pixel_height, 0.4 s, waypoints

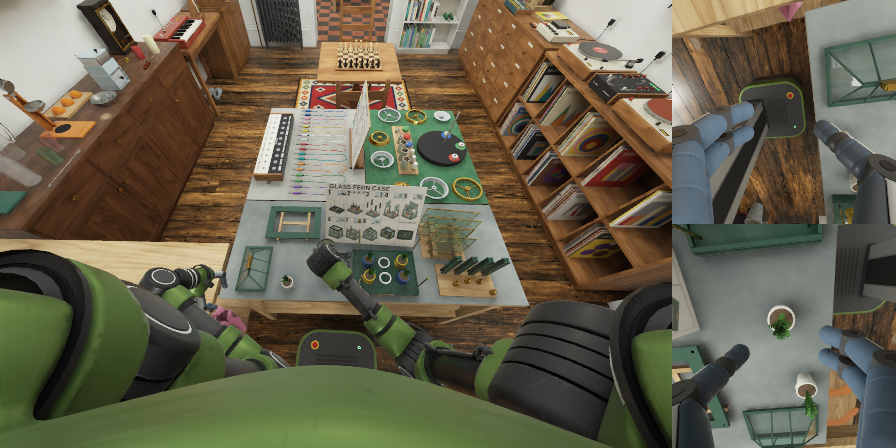R -30 820 301, 1 100 -1, -3 -1 -100, 64, tips 0 -41 145, 12 40 147, -12 39 146. L -397 771 176, 5 99 -14, 31 12 94, 55, tips 0 37 145, 12 -36 146, -12 -35 146. Base. Camera 986, 0 86 51, 100 0 0

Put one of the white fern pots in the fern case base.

R326272044501497501501t500500500i500500500m500500500 L217294215500500500501t500500500i500500500m500500500 B500500500
